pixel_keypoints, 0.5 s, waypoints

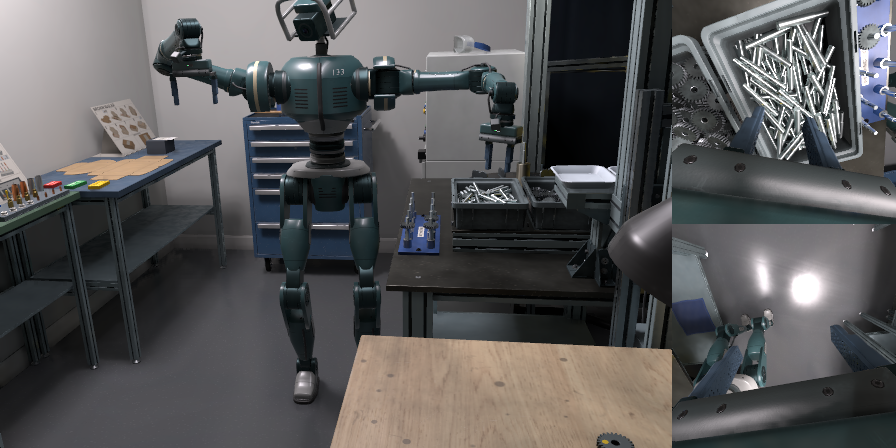R -430 -379 1851, 4 95 30, -100 2 7, 110. L 468 -166 1745, -1 95 30, -77 -20 61, 49. Base. Camera 1410, -4 -95 -30

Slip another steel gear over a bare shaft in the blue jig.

R356255500381314500340316500 L701352536692414509715411535 B500500500
